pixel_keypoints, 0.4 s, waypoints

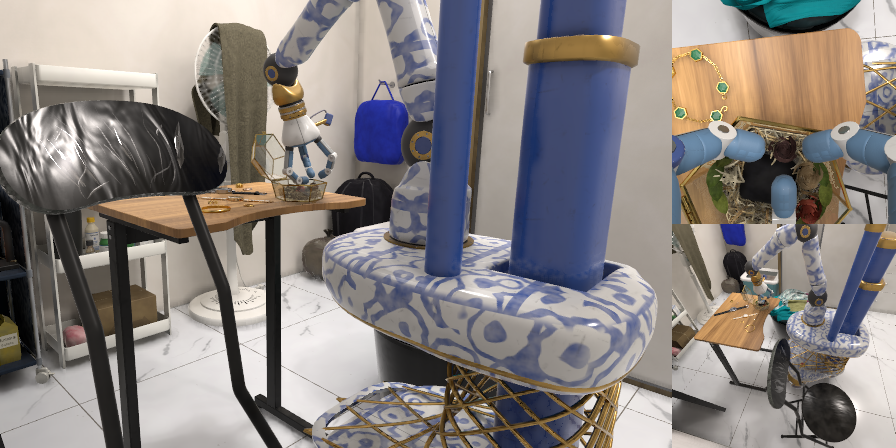R -52 -103 1152, 27 90 35, 19 31 -93, 29, tips 0 -23 133, 20 11 132, -19 11 132. Base. Camera 875, 2 -98 -21

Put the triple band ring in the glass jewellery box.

R466321524476394524479400519t500499500i502501501m499500501 B500500500
